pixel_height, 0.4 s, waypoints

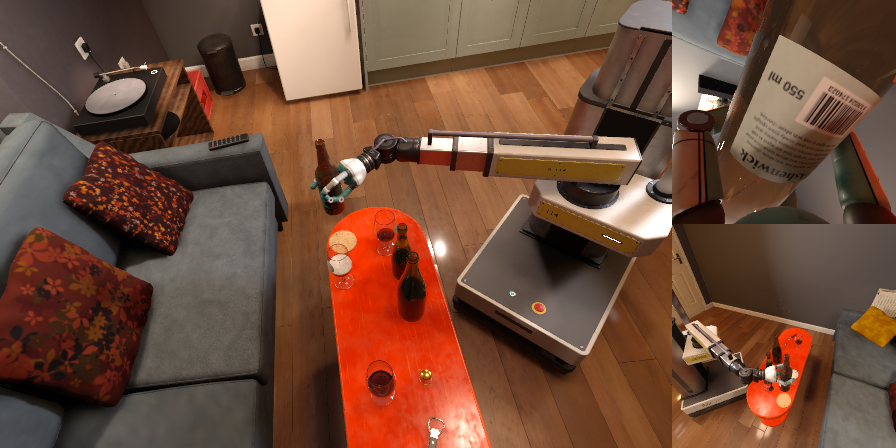R -153 845 803, -82 11 -57, 57 -1 -82, 26, tips 0 -41 145, 5 9 138, -6 10 138. Camera 1150, -10 77 63, 99 13 0

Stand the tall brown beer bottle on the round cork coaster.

R326215199500500500485t500535488i483484485m517483487
